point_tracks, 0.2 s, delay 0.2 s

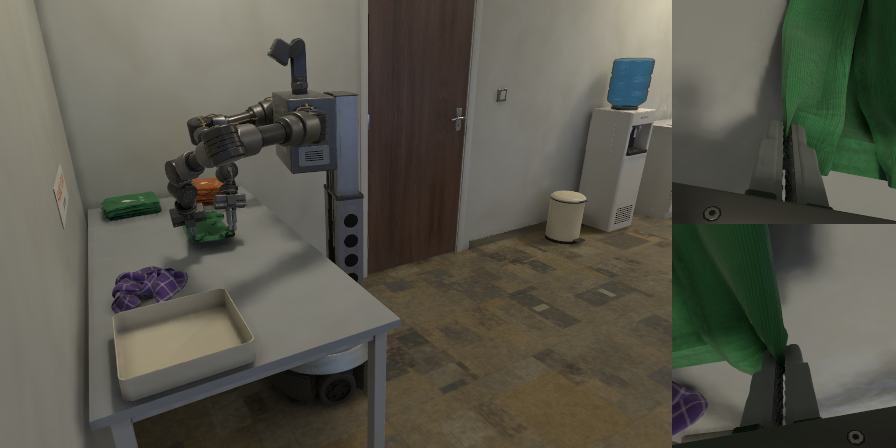R -379 13 1648, 13 99 -10, 92 -8 38, 4. L -510 37 1595, -8 70 71, 91 -23 33, 5. Base. Camera 1454, -2 -93 -36
0: (228.3, 194.4, 1.660)
1: (228.3, 226.7, 1.644)
2: (235.0, 226.2, 1.653)
10: (185.9, 208.9, 1.510)
11: (194.9, 232.5, 1.599)
12: (187.8, 234.2, 1.591)
base: (0.000, 0.000, 0.000)

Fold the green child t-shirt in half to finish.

0: (224.5, 176.1, 1.681)
1: (225.0, 207.9, 1.667)
2: (230.4, 207.6, 1.674)
10: (181.4, 189.3, 1.527)
11: (190.7, 213.5, 1.618)
12: (183.2, 215.2, 1.609)
